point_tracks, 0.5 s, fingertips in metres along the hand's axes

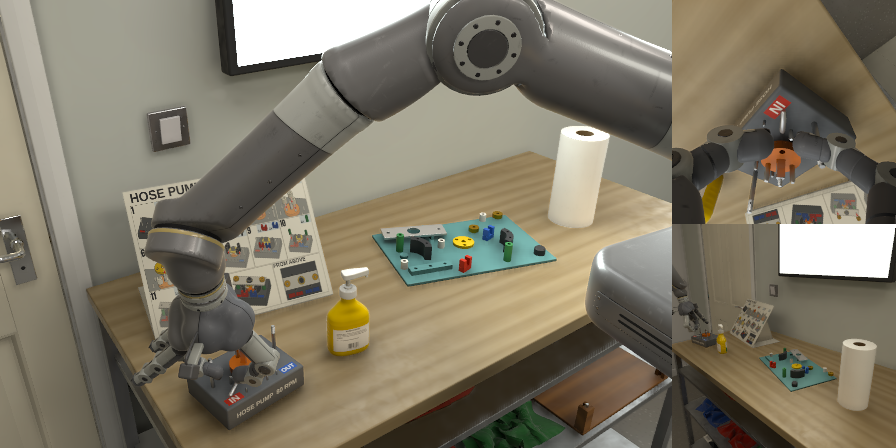R -157 222 934, 6 75 66, -98 -9 19, 15, tips 0 -20 158, 30 124 158, 0 17 160, -30 123 159. Base. Camera 1535, -1 -89 -46
0: (211.9, 322.3, 0.855)
1: (238.6, 377.2, 0.930)
2: (216.1, 374.1, 0.937)
3 thumb: (0.000, -0.020, 0.158)
4 index: (0.030, 0.124, 0.158)
5 middle: (0.000, 0.017, 0.160)
6 ring: (-0.030, 0.123, 0.159)
base: (0.000, 0.000, 0.000)

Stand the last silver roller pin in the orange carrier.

0: (212.7, 328.2, 0.860)
1: (239.1, 382.3, 0.936)
2: (216.7, 379.2, 0.942)
4 index: (0.030, 0.125, 0.157)
5 middle: (0.000, 0.018, 0.160)
6 ring: (-0.030, 0.125, 0.157)
